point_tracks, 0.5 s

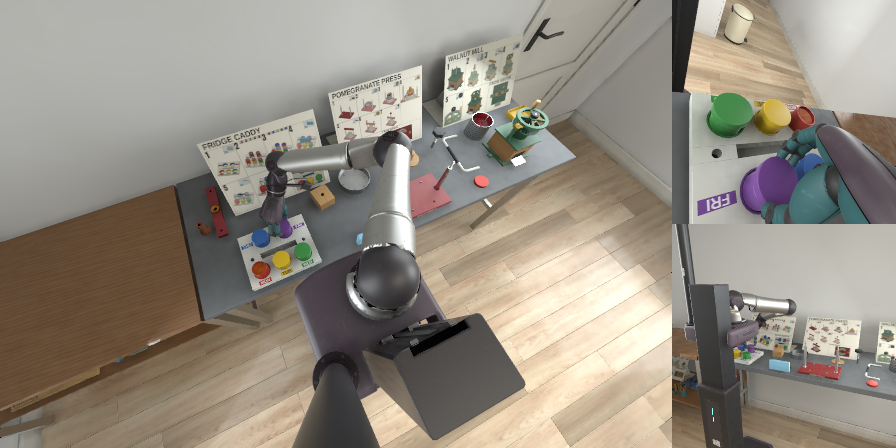R -198 4 906, 0 44 90, -29 86 -42, 51, tips 16 14 124, 24 80 125, 5 80 125, -10 43 56, -22 42 51. Base. Camera 905, 0 -43 -90
0: (273.3, 207.9, 0.798)
1: (284.3, 215.8, 0.920)
2: (276.9, 232.5, 0.891)
3: (0.016, 0.014, 0.124)
4: (0.024, 0.080, 0.125)
5: (0.005, 0.080, 0.125)
6: (-0.010, 0.043, 0.056)
7: (-0.022, 0.042, 0.051)
base: (0.000, 0.000, 0.000)

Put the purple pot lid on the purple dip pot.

0: (274.7, 211.1, 0.817)
1: (284.5, 220.1, 0.937)
2: (278.9, 233.1, 0.914)
3: (0.020, 0.060, 0.108)
4: (0.022, 0.056, 0.120)
5: (0.005, 0.057, 0.118)
6: (-0.010, 0.043, 0.055)
